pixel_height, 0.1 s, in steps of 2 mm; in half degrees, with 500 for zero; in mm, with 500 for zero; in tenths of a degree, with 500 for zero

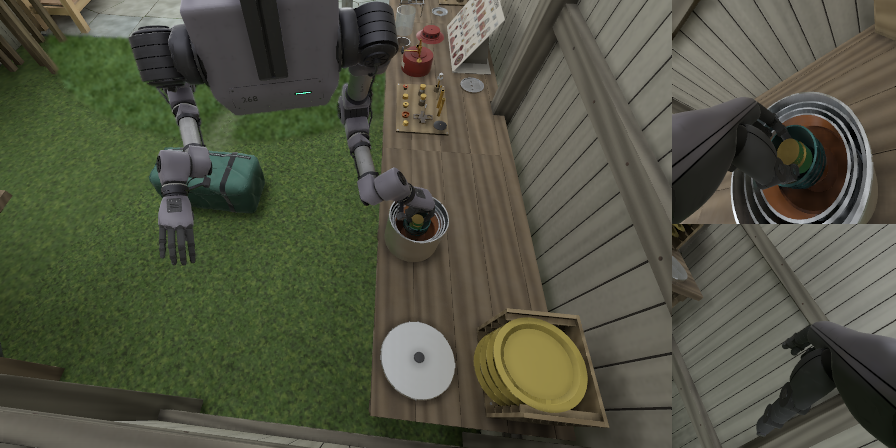R -407 773 387, -11 83 -55, 39 -47 -79, 96, tips 15 -12 123, 26 105 124, 5 106 125, -16 106 122, -40 102 103. L 255 917 561, 3 100 1, -99 3 -17, 20, tips 15 -22 124, 22 -69 126, 5 -45 63, -12 -43 56, -28 -40 51. Base. Camera 1867, -1 86 51, 100 2 0

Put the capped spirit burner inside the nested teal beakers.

R187247547t500500500i500500500m500500500r500500500l500500500 L417219471500500500485t503488498i499510497m500500499r500499499l500499500 B500500500
